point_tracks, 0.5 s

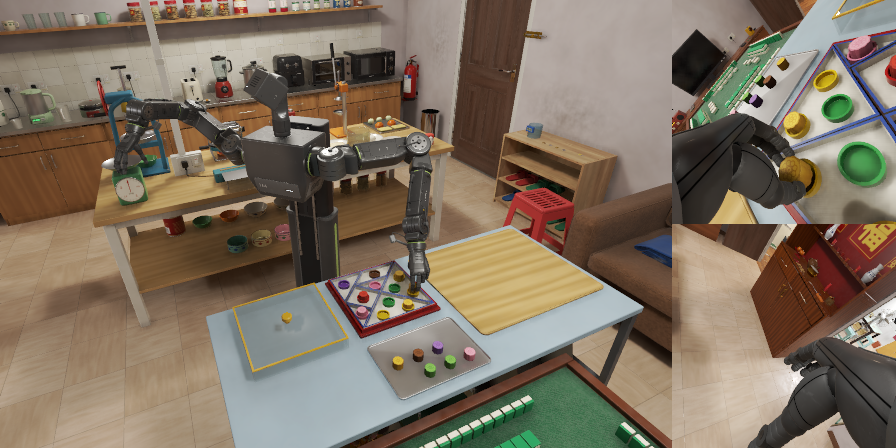R -723 -207 1472, 4 86 51, -44 47 -76, 81, tips 13 -10 103, 18 89 104, 3 90 105, -11 90 102, -24 88 86. L 261 205 1377, 4 86 50, -1 -50 86, 25, tips 13 -19 105, 20 -57 105, 4 -56 105, -8 -35 50, -18 -34 45. Base. Camera 934, -4 -86 -50
0: (123.7, 133.0, 1.411)
1: (145.1, 160.5, 1.510)
2: (122.2, 170.7, 1.434)
3: (0.013, -0.010, 0.103)
4: (0.018, 0.089, 0.104)
5: (0.003, 0.090, 0.105)
6: (-0.011, 0.090, 0.102)
7: (-0.024, 0.088, 0.086)
10: (414.7, 254.5, 1.316)
11: (411.5, 279.7, 1.396)
12: (413.8, 288.2, 1.358)
13: (0.013, -0.019, 0.105)
14: (0.020, -0.057, 0.105)
15: (0.004, -0.056, 0.105)
16: (-0.008, -0.035, 0.050)
17: (-0.018, -0.034, 0.045)
base: (0.000, 0.000, 0.000)

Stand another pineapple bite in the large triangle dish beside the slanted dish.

10: (414.6, 257.4, 1.322)
11: (411.7, 283.7, 1.396)
12: (413.3, 289.4, 1.370)
13: (0.013, -0.022, 0.105)
14: (0.020, -0.056, 0.105)
15: (0.004, -0.054, 0.105)
16: (-0.009, -0.034, 0.050)
17: (-0.018, -0.034, 0.044)
